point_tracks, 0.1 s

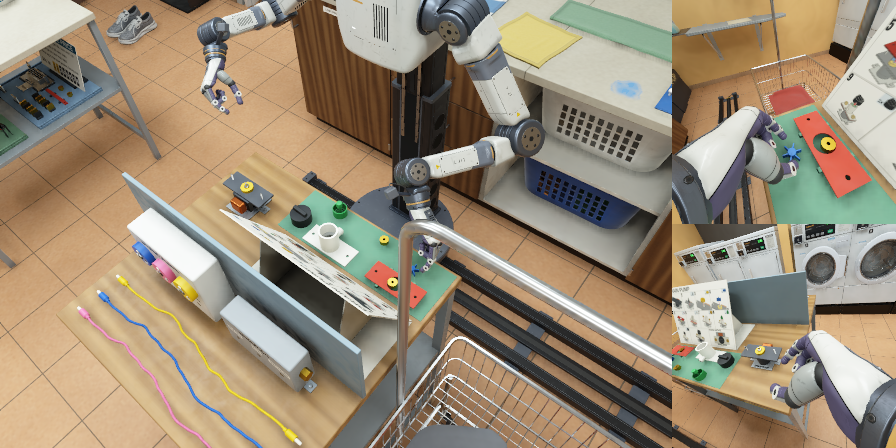R -295 -337 1498, 61 77 20, -65 63 -42, 21, tips 15 22 124, 15 72 125, 6 43 75, -10 40 67, -21 39 60. L 197 94 1313, -27 83 49, -72 -51 47, 23, tips 15 -21 124, 15 -74 125, 6 -43 74, -10 -40 66, -21 -39 59. Base. Camera 1146, -8 -60 -79
0: (203.3, 69.7, 1.475)
1: (236.5, 100.6, 1.507)
2: (225.8, 108.4, 1.490)
3: (0.015, 0.022, 0.124)
4: (0.015, 0.072, 0.125)
5: (0.006, 0.043, 0.075)
6: (-0.010, 0.040, 0.067)
7: (-0.021, 0.039, 0.060)
10: (431.5, 220.7, 1.255)
11: (407.4, 256.2, 1.324)
12: (421.1, 265.6, 1.303)
13: (0.015, -0.021, 0.124)
14: (0.015, -0.074, 0.125)
15: (0.006, -0.043, 0.074)
16: (-0.010, -0.040, 0.066)
17: (-0.021, -0.039, 0.059)
base: (0.000, 0.000, 0.000)

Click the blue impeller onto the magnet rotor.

0: (203.3, 69.6, 1.475)
1: (236.7, 100.4, 1.507)
2: (225.9, 108.3, 1.490)
3: (0.015, 0.021, 0.124)
4: (0.015, 0.073, 0.125)
5: (0.006, 0.044, 0.074)
6: (-0.010, 0.040, 0.066)
10: (429.5, 226.4, 1.265)
11: (405.4, 261.1, 1.334)
12: (419.5, 270.9, 1.313)
13: (0.015, -0.020, 0.124)
14: (0.015, -0.075, 0.125)
15: (0.006, -0.044, 0.075)
16: (-0.010, -0.040, 0.067)
17: (-0.021, -0.039, 0.060)
